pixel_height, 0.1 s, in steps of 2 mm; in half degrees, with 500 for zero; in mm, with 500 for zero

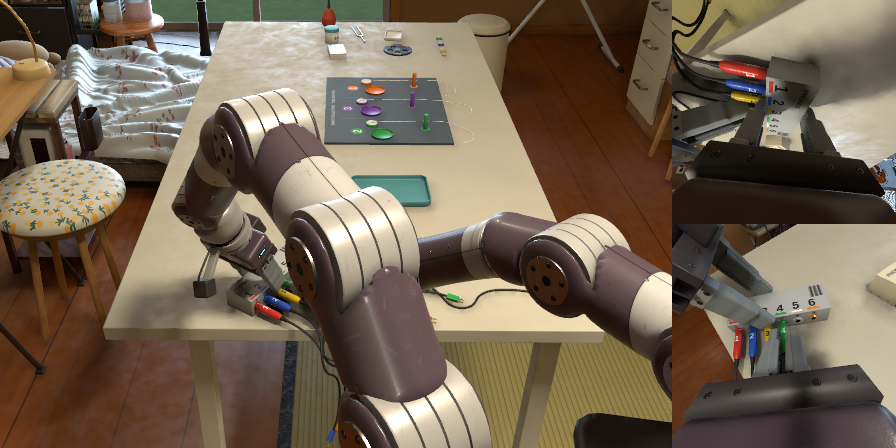R -49 714 898, -71 53 47, 56 0 83, 11. L -113 703 911, 27 87 42, -83 -1 56, 50. Camera 1500, 0 56 83, 100 0 0

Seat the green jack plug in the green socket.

R304285393501501501489 L262275397499501499490
